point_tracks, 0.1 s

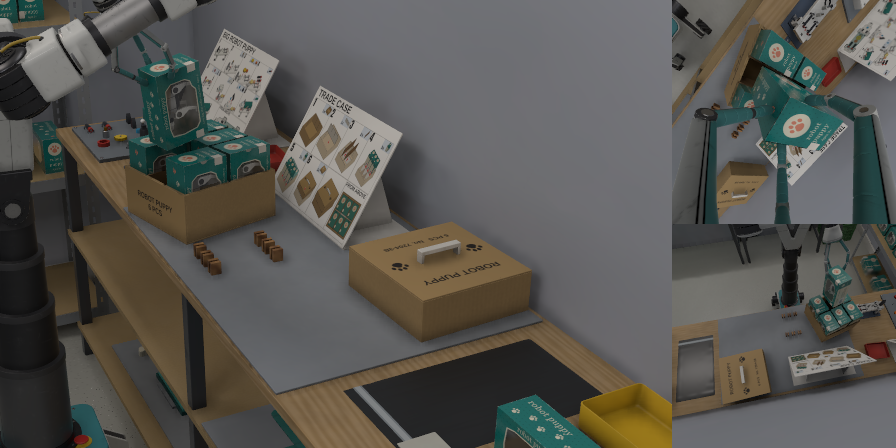R -415 -338 2344, 33 64 70, 67 -68 30, 63, tips 0 -25 196, 40 18 199, -40 19 199. Base. Camera 1044, 1 -91 -41
0: (128.2, 34.3, 2.260)
1: (139.6, 86.1, 2.331)
2: (165.9, 63.1, 2.356)
3: (0.000, -0.025, 0.196)
4: (0.040, 0.018, 0.199)
5: (-0.040, 0.019, 0.199)
base: (0.000, 0.000, 0.000)

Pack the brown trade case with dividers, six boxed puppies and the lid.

0: (132.7, 44.7, 2.274)
1: (143.5, 95.0, 2.344)
2: (165.8, 77.4, 2.367)
3: (0.000, -0.022, 0.196)
4: (0.014, 0.012, 0.194)
5: (-0.014, 0.013, 0.195)
